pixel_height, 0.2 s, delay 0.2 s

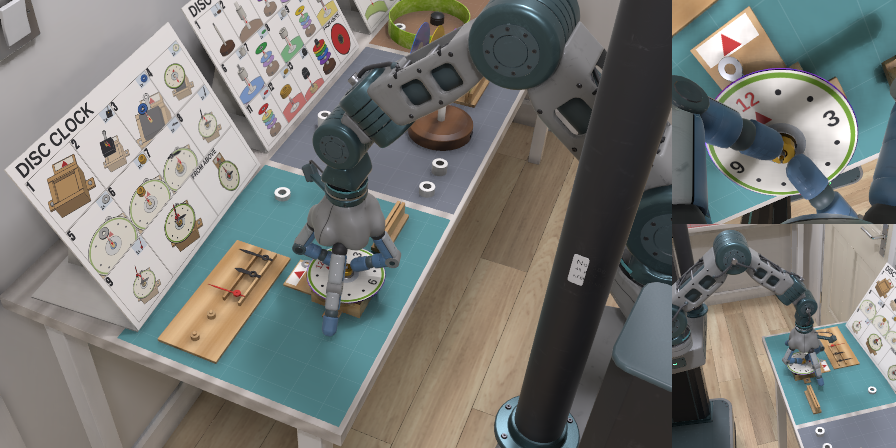R 10 882 845, 0 100 0, 98 0 -21, 11, tips 0 -14 127, 113 0 147, 0 16 127, -118 0 143. Base. Camera 920, 0 68 73, 100 1 0

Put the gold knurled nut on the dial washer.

R344272038500459500504t500497500i500500501m500503500r500500500 B500500500
